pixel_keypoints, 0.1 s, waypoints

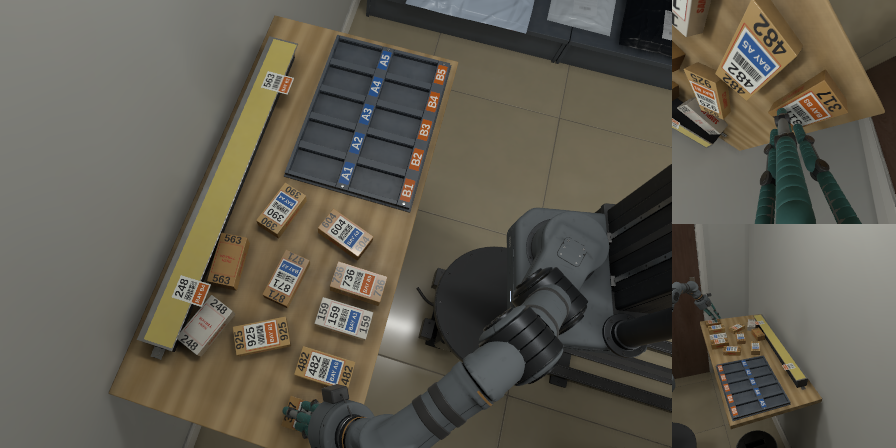R -70 362 971, -48 16 86, 83 41 39, 30. Camera 1028, 0 -34 -94

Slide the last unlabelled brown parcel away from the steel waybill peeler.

R480738504440725500455732497
